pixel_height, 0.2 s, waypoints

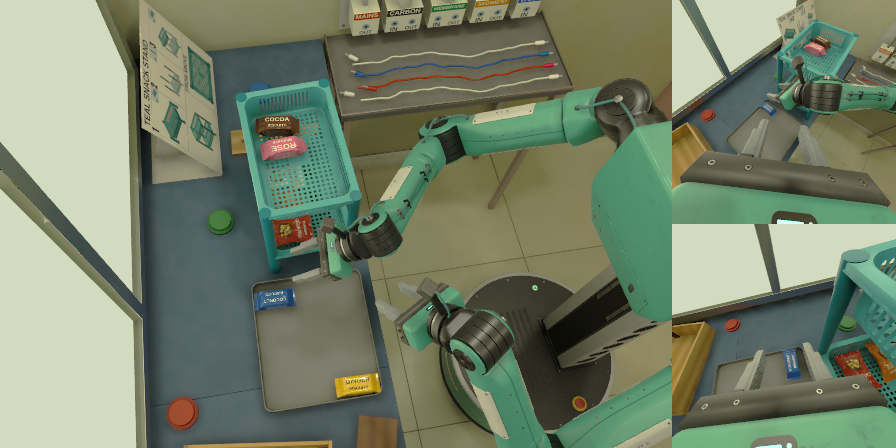R -48 1189 470, -80 59 -8, -10 0 99, 55. L 131 989 329, -52 66 54, 77 9 64, 45. Base. Camera 1433, 3 90 43, 100 -3 0

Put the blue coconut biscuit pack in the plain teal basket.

R295272189500502501500 L393297444 B500500500
